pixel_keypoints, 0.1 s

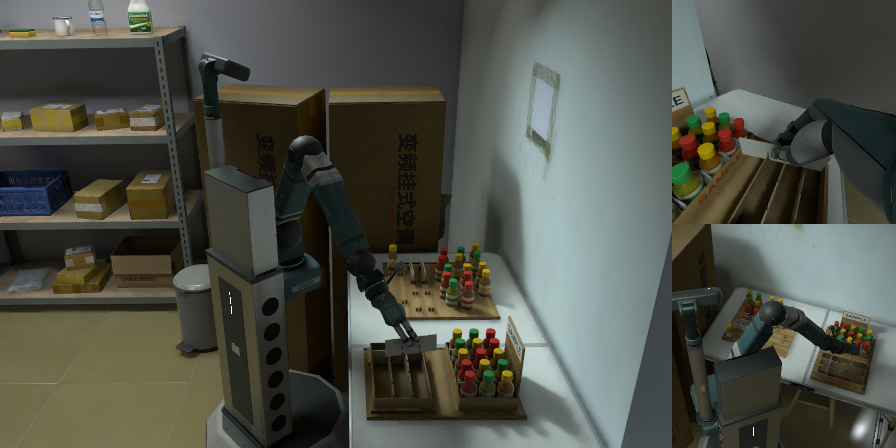R 199 295 1536, 57 77 27, 1 32 -95, 0, tips 14 39 125, 21 50 125, 4 54 125. Base. Camera 1063, -2 -91 -41

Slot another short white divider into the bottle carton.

R550617500575665500576671500t503518493i499493496m500497498 B505500489
